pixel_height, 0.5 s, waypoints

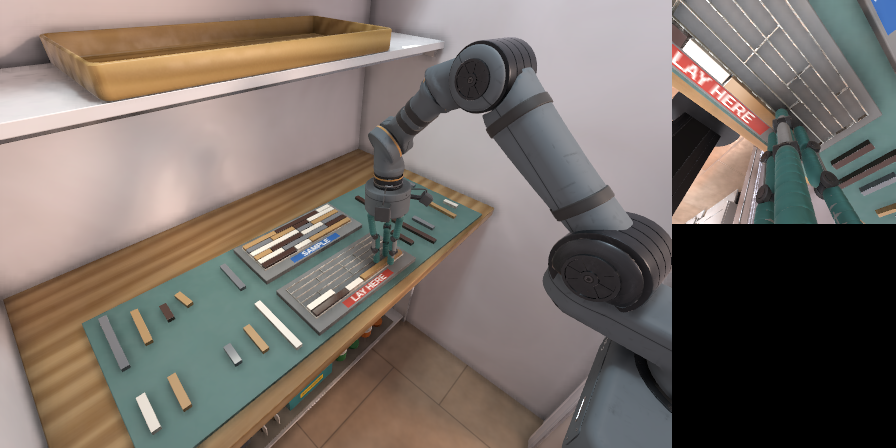R 143 567 615, 7 99 -8, -69 11 72, 24. Camera 612, 2 61 79, 100 -4 0

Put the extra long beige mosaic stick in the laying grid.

R383255045500500500511
